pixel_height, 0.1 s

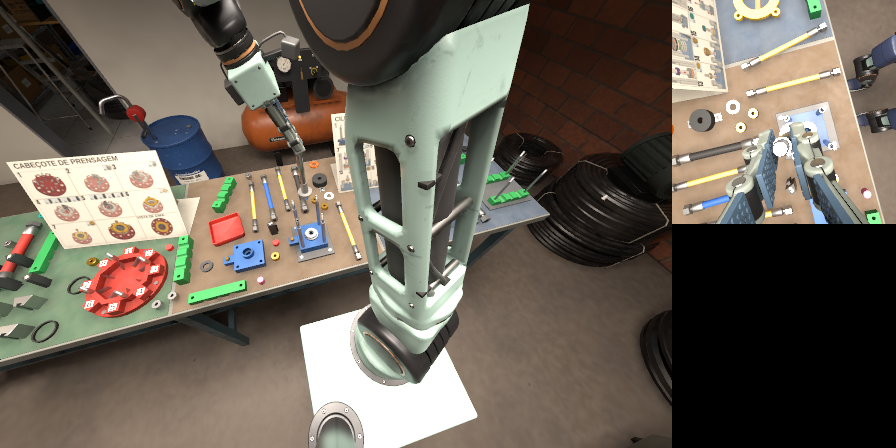R -93 311 448, 33 94 10, 29 0 -96, 15. Base. Camera 702, 0 82 58, 100 0 0

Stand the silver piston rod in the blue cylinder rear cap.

R297161342499501500494
